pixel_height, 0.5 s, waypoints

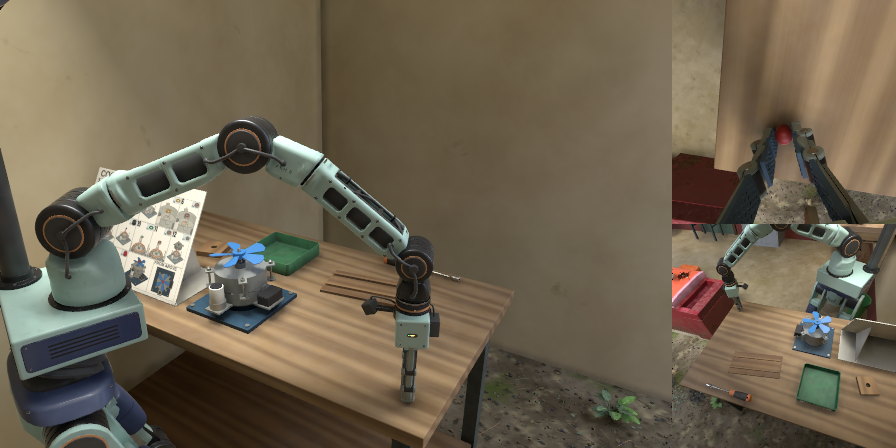R 139 717 869, 0 100 0, 10 0 100, 21. Base. Camera 742, 0 39 92, 100 0 0

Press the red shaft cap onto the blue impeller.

R391355077500500500489
